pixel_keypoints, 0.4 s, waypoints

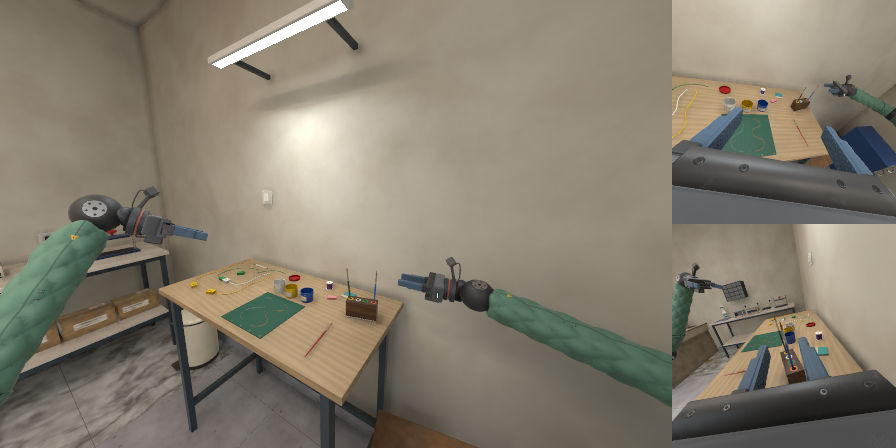R 224 184 740, -88 -10 46, 47 -17 87, 40. L -386 30 635, 77 26 58, 59 2 -81, 110. Camera 493, 0 -98 -19

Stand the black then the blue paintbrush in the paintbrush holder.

done
